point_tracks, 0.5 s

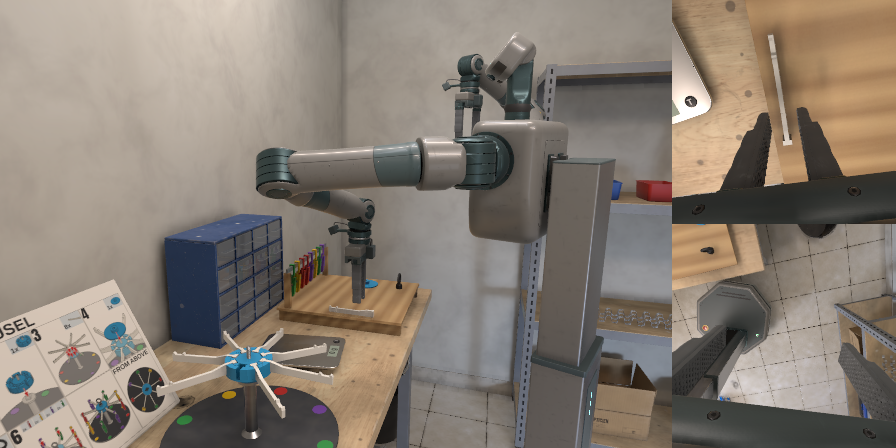R 468 -296 1621, 0 98 19, 63 -15 76, 128. L 67 215 1336, 0 98 19, 34 -18 92, 30. Base. Camera 571, 0 -98 -19
0: (467.5, 105.8, 1.598)
1: (456.9, 140.5, 1.564)
2: (473.9, 140.1, 1.677)
10: (358.2, 256.4, 1.313)
11: (360.2, 292.9, 1.359)
12: (355.3, 298.5, 1.313)
base: (0.000, 0.000, 0.000)

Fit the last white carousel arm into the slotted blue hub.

0: (467.5, 105.7, 1.598)
1: (457.0, 140.5, 1.564)
2: (473.9, 140.1, 1.677)
10: (357.9, 256.8, 1.311)
11: (359.9, 293.4, 1.357)
12: (355.0, 299.0, 1.311)
